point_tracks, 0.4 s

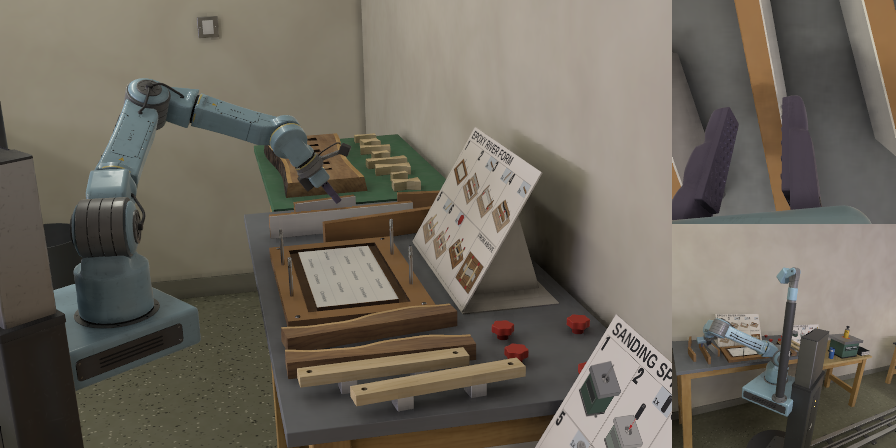R -1 -64 2155, 60 73 34, 18 28 -94, 30. Base. Camera 693, -5 -95 -31
0: (304.1, 159.2, 2.114)
1: (332.7, 193.8, 2.179)
2: (336.5, 199.2, 2.131)
base: (0.000, 0.000, 0.000)

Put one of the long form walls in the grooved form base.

0: (310.6, 173.6, 2.133)
1: (338.8, 207.3, 2.197)
2: (342.8, 213.0, 2.150)
